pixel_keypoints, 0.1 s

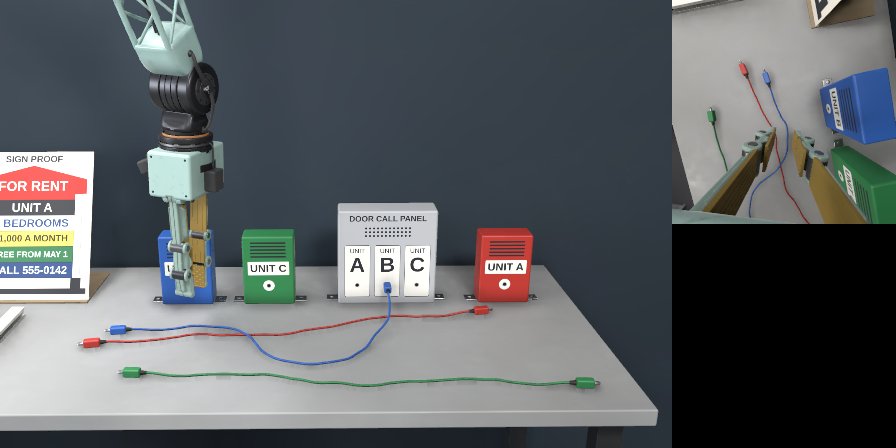R -257 97 1302, -3 95 32, 33 -29 90, 34. Base. Camera 584, 0 -95 -30

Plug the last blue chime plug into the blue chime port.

R329491498325596496337578498 B500500500
